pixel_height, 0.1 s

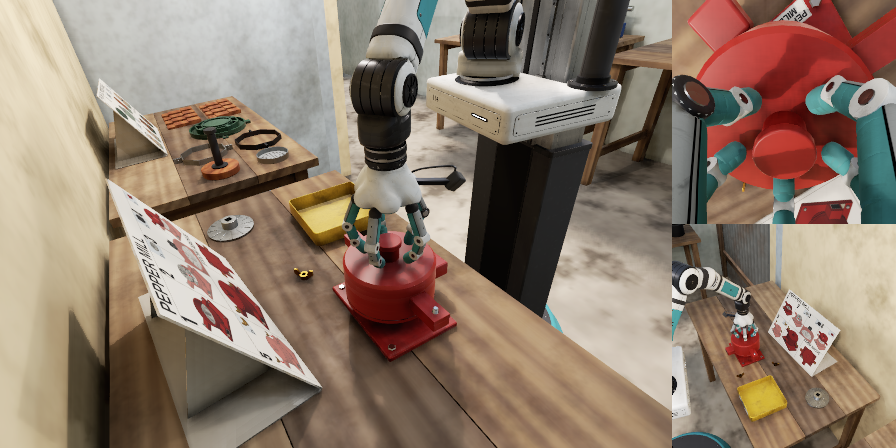R 50 375 502, 0 100 0, -90 0 -44, 62, tips 0 -39 146, 37 -12 147, 23 32 146, -23 32 146, -37 -12 147. Camera 517, -5 54 84, 99 10 0

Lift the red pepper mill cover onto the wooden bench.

R388245141500500500499t500500500i499500500m500501500r500499500l500501500
